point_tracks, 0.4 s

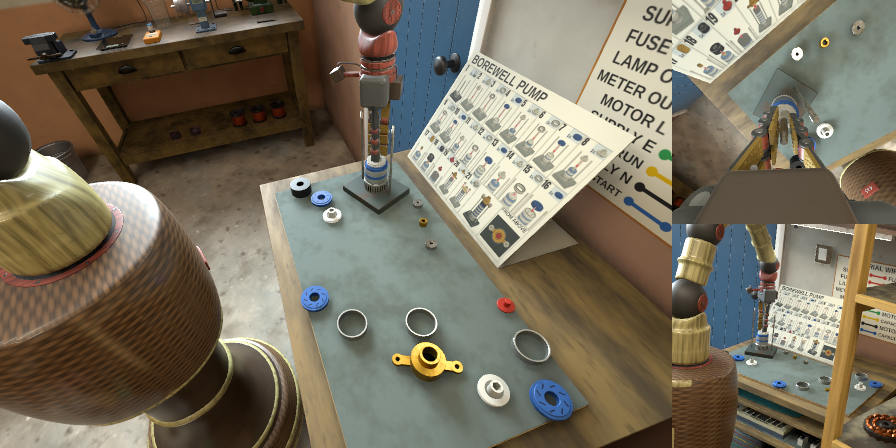R 93 -168 733, 8 69 72, -28 71 -65, 15. Base. Camera 555, -8 -69 -72
0: (376.3, 98.3, 0.647)
1: (377.3, 145.0, 0.745)
2: (374.1, 153.7, 0.722)
base: (0.000, 0.000, 0.000)

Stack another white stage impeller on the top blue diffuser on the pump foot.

0: (376.2, 99.1, 0.648)
1: (377.7, 144.2, 0.750)
2: (373.5, 155.9, 0.719)
